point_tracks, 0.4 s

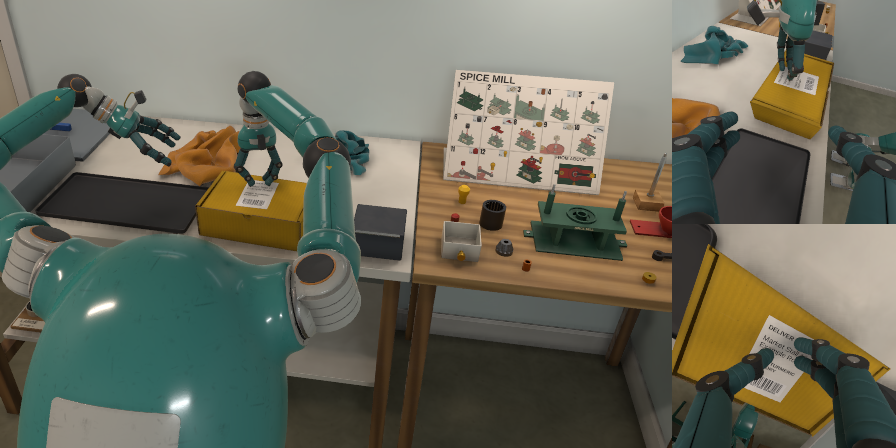R -186 -110 1530, -3 82 57, 92 -20 33, 22, tips 0 -20 145, 12 19 147, -12 19 147. L -392 -175 1477, 77 50 40, 9 53 -85, 100, tips 0 59 146, 12 -58 147, -12 -58 147. Base. Camera 1702, 3 -82 -57
0: (255.9, 133.2, 1.462)
1: (249.8, 179.3, 1.523)
2: (266.4, 176.3, 1.537)
3: (0.000, -0.020, 0.145)
4: (0.012, 0.019, 0.147)
5: (-0.012, 0.019, 0.147)
10: (121.2, 119.2, 1.429)
11: (164.0, 159.6, 1.427)
12: (170.7, 137.8, 1.528)
13: (0.000, 0.059, 0.146)
14: (0.012, -0.058, 0.147)
15: (-0.012, -0.058, 0.147)
base: (0.000, 0.000, 0.000)

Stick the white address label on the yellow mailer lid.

0: (255.2, 136.2, 1.461)
1: (249.4, 182.2, 1.523)
2: (266.0, 179.4, 1.536)
10: (121.3, 119.3, 1.429)
11: (164.1, 159.7, 1.426)
12: (170.8, 137.8, 1.528)
13: (0.000, 0.058, 0.146)
15: (-0.012, -0.057, 0.147)
